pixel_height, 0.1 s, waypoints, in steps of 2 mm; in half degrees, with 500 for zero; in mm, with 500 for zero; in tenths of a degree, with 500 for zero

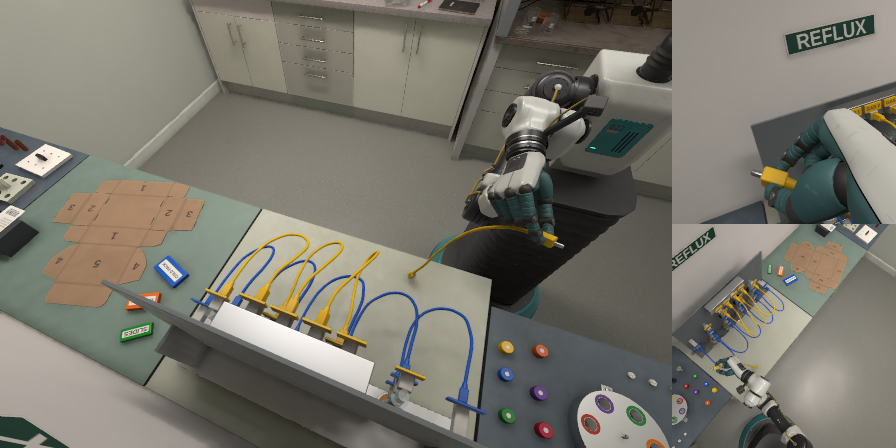R 313 416 261, 27 53 -81, -82 -32 -48, 4, tips 17 33 124, 16 59 125, 7 45 63, -10 43 56, -22 42 51. Base. Camera 1679, -3 82 57, 100 4 0

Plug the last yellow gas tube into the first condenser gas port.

R542233633500498500496t501513496i502488496m500500500r500500500l500500500 B500500500
